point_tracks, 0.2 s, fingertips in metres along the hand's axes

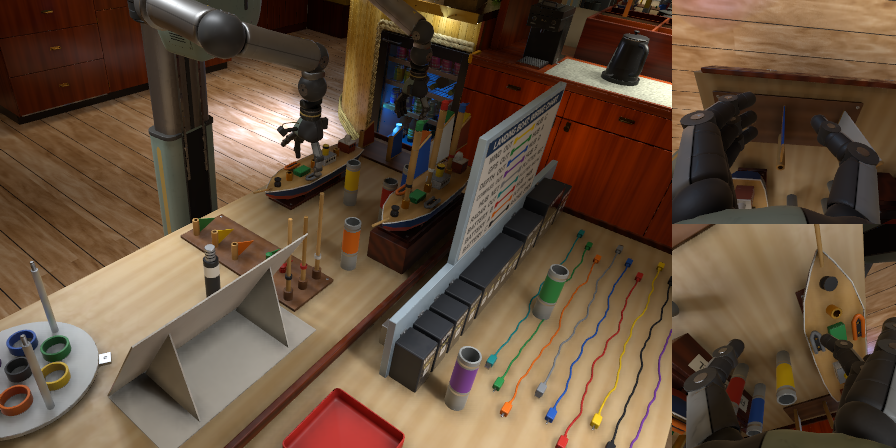R -85 -182 1500, -10 78 62, -54 -56 62, 90, tips 0 -58 146, 23 103 129, 0 51 147, -23 98 133. L 286 -411 1937, -5 79 61, 78 41 -46, 63, tips 0 41 145, 23 -40 146, 0 -40 147, -23 -39 146. Base. Camera 1726, 7 -82 -57
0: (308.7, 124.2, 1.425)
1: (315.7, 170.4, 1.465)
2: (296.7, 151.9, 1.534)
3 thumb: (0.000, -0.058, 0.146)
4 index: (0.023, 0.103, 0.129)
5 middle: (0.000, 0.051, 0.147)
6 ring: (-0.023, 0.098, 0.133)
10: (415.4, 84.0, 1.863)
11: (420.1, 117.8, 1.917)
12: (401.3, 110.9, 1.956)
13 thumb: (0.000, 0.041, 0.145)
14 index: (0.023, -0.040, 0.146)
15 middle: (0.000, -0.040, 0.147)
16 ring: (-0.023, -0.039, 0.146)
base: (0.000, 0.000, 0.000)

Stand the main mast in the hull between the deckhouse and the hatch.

0: (310.5, 122.5, 1.374)
1: (314.8, 169.4, 1.415)
2: (301.2, 152.6, 1.480)
3 thumb: (0.000, -0.050, 0.145)
4 index: (0.023, 0.102, 0.129)
5 middle: (0.000, 0.040, 0.140)
6 ring: (-0.023, 0.102, 0.129)
13 thumb: (0.000, 0.042, 0.145)
16 ring: (-0.023, -0.040, 0.146)
base: (0.000, 0.000, -0.001)
